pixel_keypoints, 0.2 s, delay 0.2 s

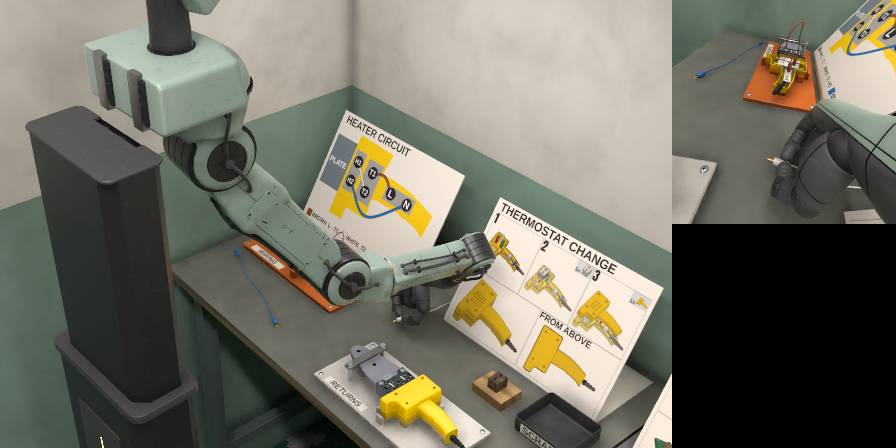R 146 212 2183, -29 90 32, -43 -42 80, 0, tips 22 44 129, 25 66 131, 8 53 80, -14 49 72. Camera 1396, -1 -84 -55

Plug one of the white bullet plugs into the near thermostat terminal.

R555561489539637490536630490t500507497i502493496m500500497r500502496
